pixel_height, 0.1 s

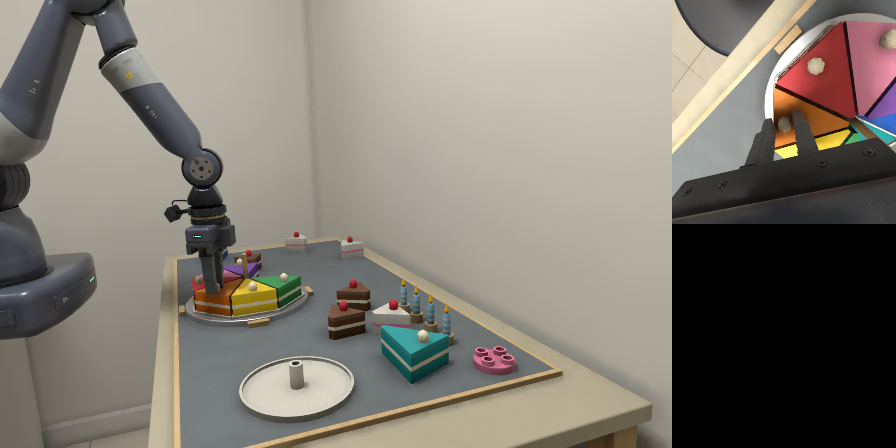R -246 268 854, 0 100 0, 12 0 99, 25. Base. Camera 348, -1 19 98, 100 5 0

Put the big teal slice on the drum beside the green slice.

R214280086 B500500500
